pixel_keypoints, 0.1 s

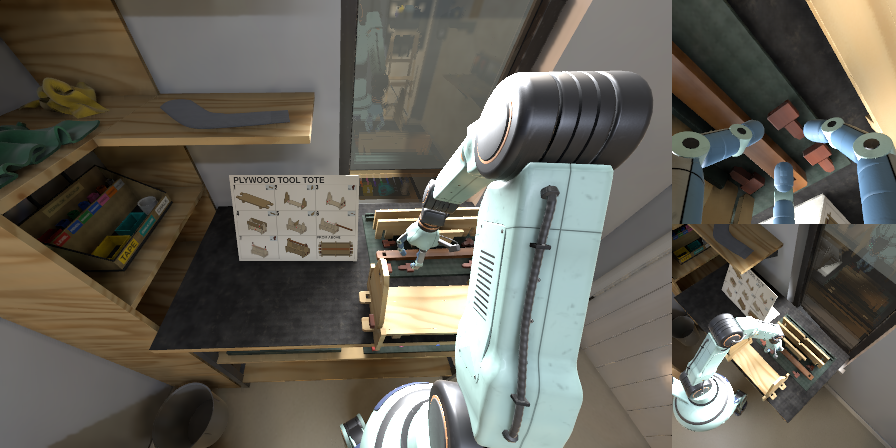R 248 108 761, -5 69 72, -91 27 -32, 41, tips 0 -28 146, 25 14 147, -25 14 147. Base. Camera 696, 0 -70 -72

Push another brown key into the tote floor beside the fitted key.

R586515509583547510565556507t500500500i499500500m501500500 B500500500
